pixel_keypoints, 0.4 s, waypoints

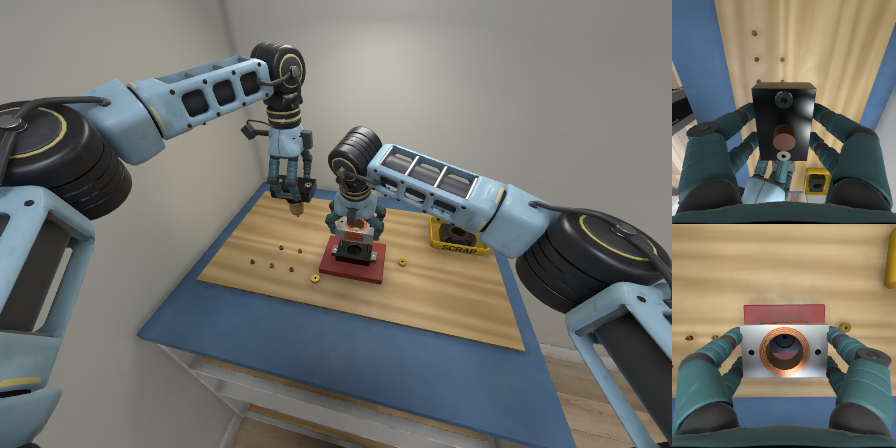R 46 5 578, 7 51 86, 97 15 -17, 81, tips 19 -48 131, 19 49 131, -19 49 131, -19 -48 132. L -93 -85 543, 0 75 66, 23 -65 73, 50, tips 19 33 131, 19 -33 131, -19 -33 131, -19 33 131. Base. Camera 1385, 0 -74 -67

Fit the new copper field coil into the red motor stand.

R517479552501515540535523546t500529496i500454492m500455493r500544492 L450359496461431488452450507t500481496i500532489m500532489r500470491 B500500500
